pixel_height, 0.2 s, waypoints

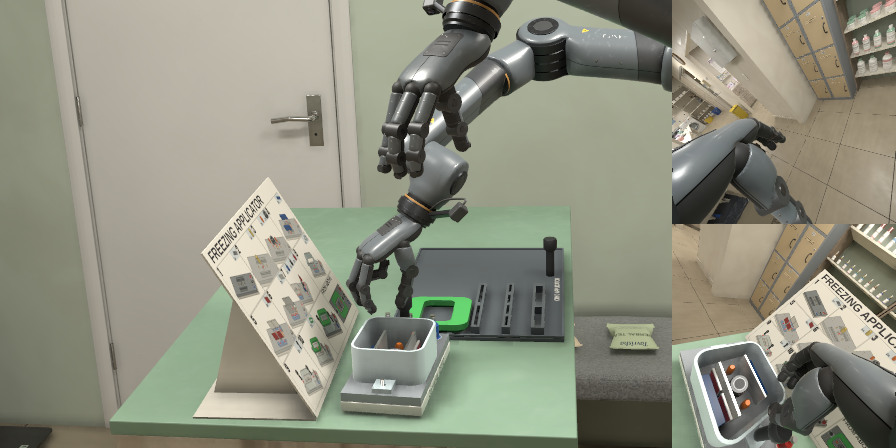R 40 624 1597, 0 100 0, -97 0 -24, 32, tips 19 26 123, 26 75 125, 6 75 124, -13 40 66. L 85 285 1179, 0 100 0, 71 0 70, 96, tips 17 13 122, 29 -106 123, 6 -107 125, -18 -107 121. Camera 748, -2 29 96, 100 7 0

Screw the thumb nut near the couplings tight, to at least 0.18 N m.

R382299123500500500503t497497500i500500500m500500500r500500500 L427150463500500500500
